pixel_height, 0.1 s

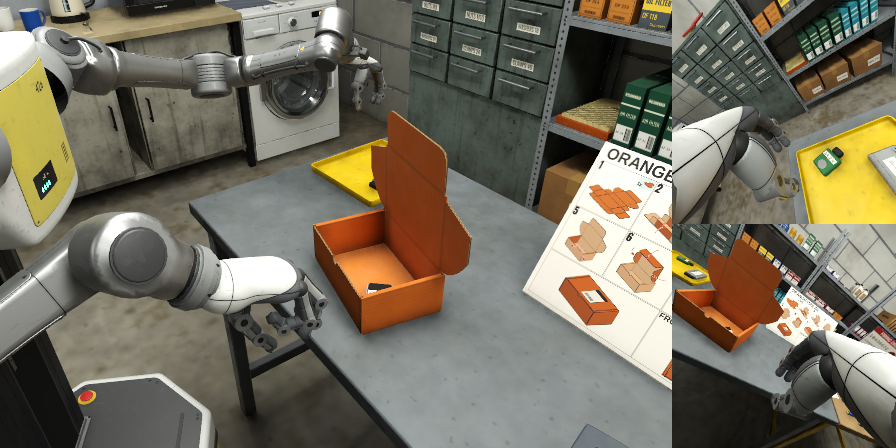R -74 465 471, 18 98 9, 89 -20 42, 26, tips 15 30 134, 25 71 136, 7 72 135, -11 44 72. L 70 506 1340, 0 100 0, -65 0 -76, 50, tips 13 -18 134, 26 -84 136, 7 -84 135, -11 -43 71. Base. Camera 667, -1 55 84, 100 3 0

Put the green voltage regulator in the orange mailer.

R284331202500500500499t500500500m500500499r500500500 L370106150500498500506t499504500i500497500m499497500r500499499 B500500500
